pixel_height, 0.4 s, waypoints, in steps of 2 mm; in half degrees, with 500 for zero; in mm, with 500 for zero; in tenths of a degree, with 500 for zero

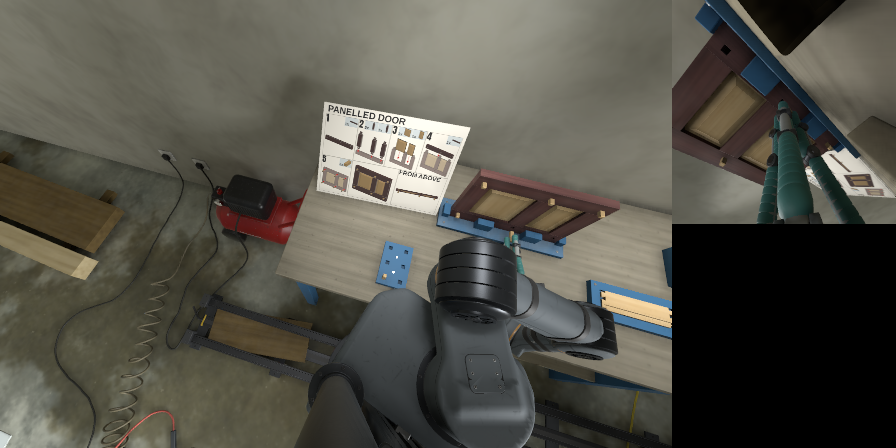R 548 847 318, 28 14 95, -5 99 -13, 12. Base. Camera 1716, 0 91 41, 100 0 0

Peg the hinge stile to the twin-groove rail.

R512237435501501500488 B500500500
